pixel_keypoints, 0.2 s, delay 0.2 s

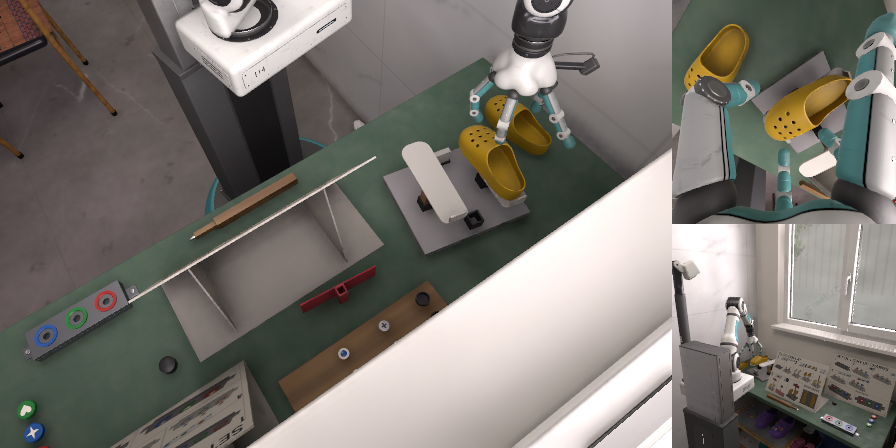R 326 -199 859, 10 56 82, -90 40 -17, 96, tips 0 -56 147, 110 -35 132, 33 45 146, -33 45 147, -113 -36 129. Camera 867, -5 -45 -89

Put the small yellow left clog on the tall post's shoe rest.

R684226561706282543657330553t500500500i504499496m500500500r500500500l500500500
